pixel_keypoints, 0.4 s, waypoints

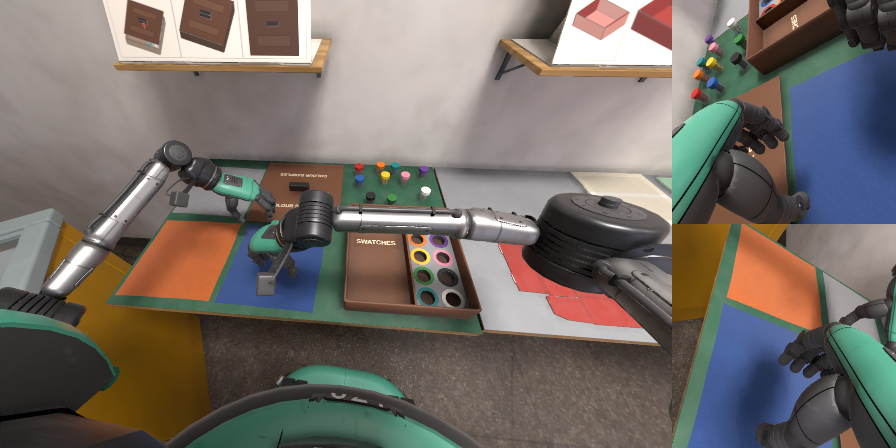R -127 91 483, 2 62 78, -91 -32 27, 62, tips 15 9 125, 21 86 126, 4 86 125, -12 87 122, -28 89 109. L -221 -19 605, 0 62 78, -98 17 -13, 56, tips 16 -15 124, 21 -86 126, 4 -86 125, -12 -87 121, -28 -88 109. Base. Head 8 46. Camera 559, -1 -62 -78

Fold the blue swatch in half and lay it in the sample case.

R415535583446582579417571556t501510499i500494499m500495500r500496500l500496500 L420456550417503549447501536t500504500i500503500m500503500r500504500l500503500 B500500500 E500500
